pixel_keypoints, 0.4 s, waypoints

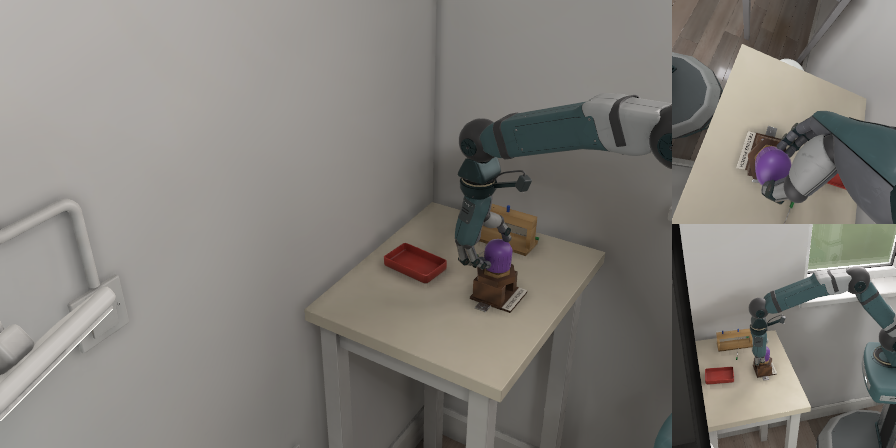R 298 51 1475, 57 52 64, -68 73 1, 47, tips 13 12 124, 21 73 125, 3 74 125. Camera 923, -5 -86 -51

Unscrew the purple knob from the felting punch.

R662506475661523505659561492t500506500i500496499m500497500
